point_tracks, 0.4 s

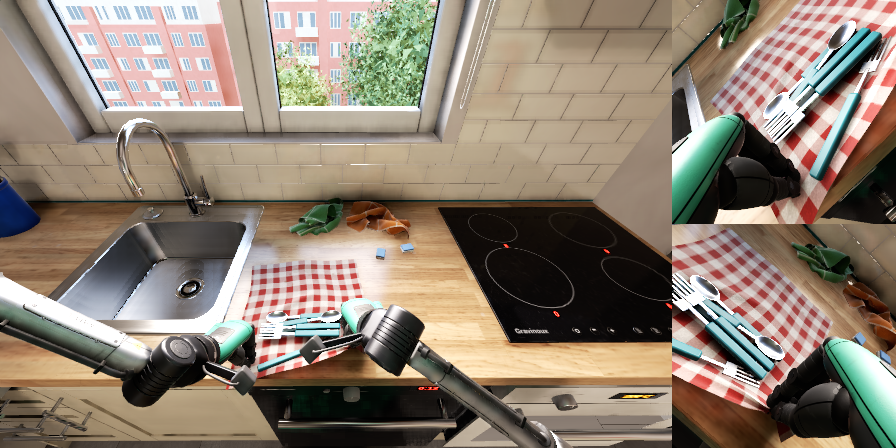R 31 234 512, -3 79 61, -20 -61 77, 0, tips 13 42 125, 22 48 125, 3 51 126, -13 47 122, -28 49 110. L -182 279 522, 3 79 61, -22 60 -77, 0, tips 15 -40 126, 21 -50 126, 4 -48 126, -13 -47 122, -27 -48 109. Base. Head 0 39. Camera 713, 0 -77 -64
0: (355.1, 303.6, 0.438)
1: (351.8, 343.8, 0.504)
2: (349.3, 334.3, 0.520)
3: (0.013, 0.042, 0.125)
4: (0.022, 0.048, 0.125)
5: (0.003, 0.051, 0.126)
6: (-0.013, 0.047, 0.122)
7: (-0.028, 0.049, 0.110)
10: (230.2, 327.4, 0.449)
11: (244.2, 363.7, 0.515)
12: (248.9, 353.8, 0.530)
13: (0.015, -0.040, 0.126)
14: (0.021, -0.050, 0.126)
15: (0.004, -0.048, 0.126)
16: (-0.013, -0.047, 0.122)
17: (-0.027, -0.048, 0.109)
base: (0.000, 0.000, 0.000)
head: (0.001, 0.680)

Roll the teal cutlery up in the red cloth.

0: (354.8, 303.5, 0.439)
1: (351.6, 343.7, 0.505)
2: (349.2, 334.2, 0.520)
3: (0.018, 0.071, 0.110)
4: (0.019, 0.034, 0.118)
5: (0.005, 0.043, 0.122)
10: (229.8, 328.4, 0.450)
11: (243.8, 364.8, 0.515)
12: (248.6, 354.7, 0.531)
13: (0.016, -0.057, 0.120)
14: (0.020, -0.041, 0.122)
15: (0.004, -0.043, 0.124)
head: (0.003, 0.681)
